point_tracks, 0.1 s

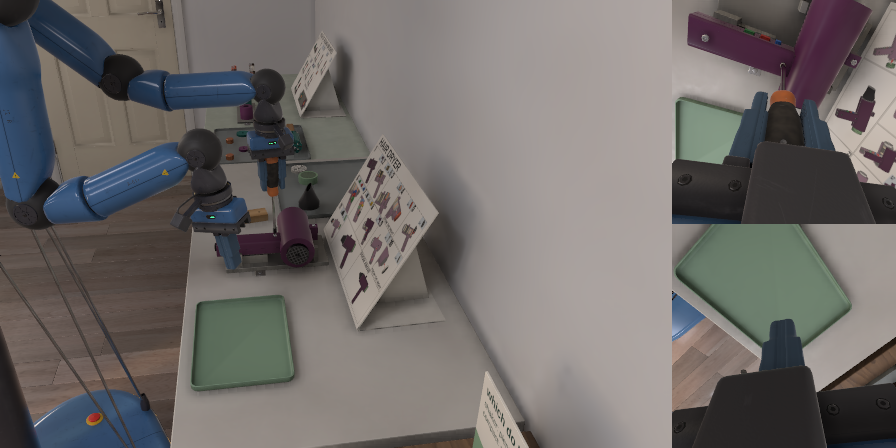R -194 68 1133, 17 86 47, 92 3 -38, 0. L -144 -93 1373, 0 87 49, 95 -14 26, 30. Base. Camera 802, 1 -87 -49
0: (215.2, 202.9, 1.076)
1: (227.4, 258.9, 1.137)
2: (236.5, 259.5, 1.129)
10: (268.9, 132.5, 1.314)
11: (282.4, 180.8, 1.379)
12: (260.7, 183.6, 1.366)
base: (0.000, 0.000, 0.000)

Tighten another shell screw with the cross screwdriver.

0: (215.1, 202.9, 1.076)
1: (227.3, 258.9, 1.137)
2: (236.5, 259.5, 1.129)
10: (268.8, 134.8, 1.316)
11: (275.6, 183.6, 1.379)
12: (267.1, 184.9, 1.373)
